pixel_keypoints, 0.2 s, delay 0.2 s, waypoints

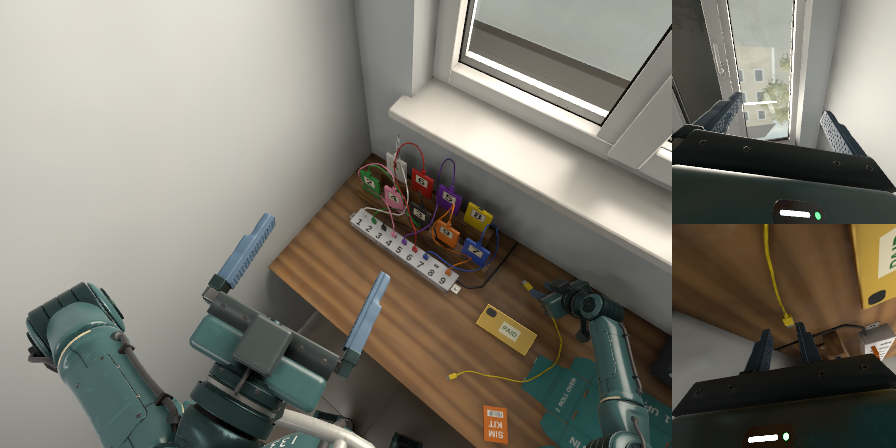R 547 175 1044, -9 -5 99, -88 46 -6, 33. L -14 31 366, 46 -79 41, -89 -45 12, 110. Base. Camera 1142, -15 -41 -90

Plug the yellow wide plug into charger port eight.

R724609535701588531687603530 L414729502424501501546595500 B500500500
